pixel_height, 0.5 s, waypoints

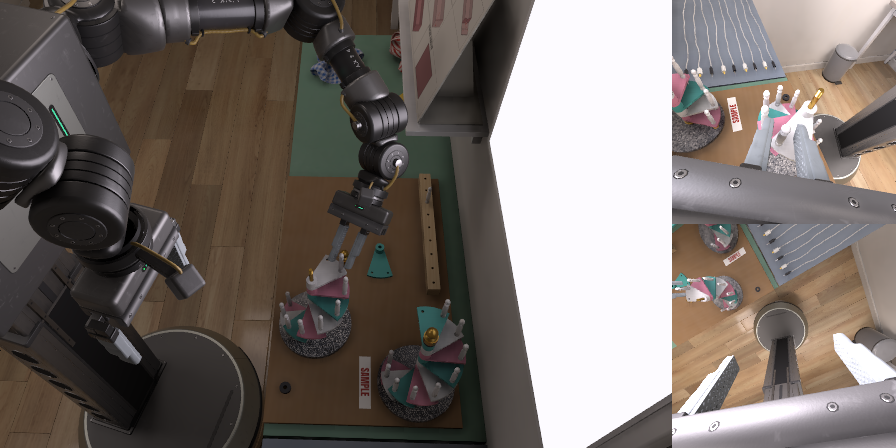R -209 565 278, 0 100 0, -29 0 -96, 110. L 4 905 544, -38 62 -69, -87 0 49, 24. Base. Camera 1140, -1 82 57, 100 1 0

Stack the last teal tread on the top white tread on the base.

R153304575 L348241255506511497500 B500500501
